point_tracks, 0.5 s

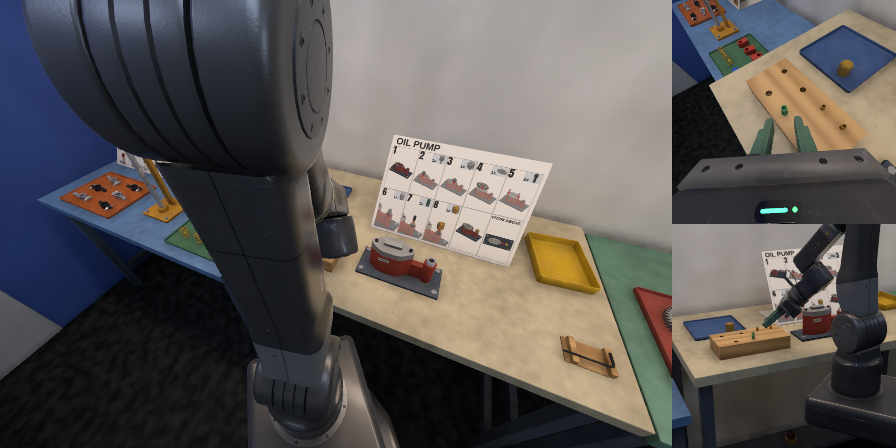R -90 42 690, -40 7 91, 83 -39 40, 28. Camera 1477, 0 -72 -69
0: (316.4, 238.1, 0.581)
1: (293.1, 242.5, 0.681)
2: (309.1, 235.1, 0.700)

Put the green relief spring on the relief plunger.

0: (312.0, 237.5, 0.610)
1: (290.2, 241.8, 0.709)
2: (305.7, 234.7, 0.729)
